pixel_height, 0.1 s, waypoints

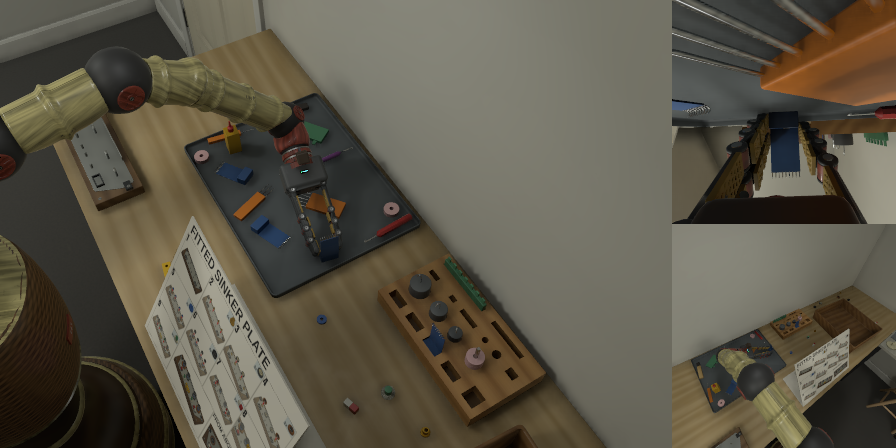R -31 1162 789, 31 40 -86, 94 0 34, 37. Base. Camera 1196, -1 81 58, 100 1 0

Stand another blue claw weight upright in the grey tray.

R325241033502501499516 B500501500
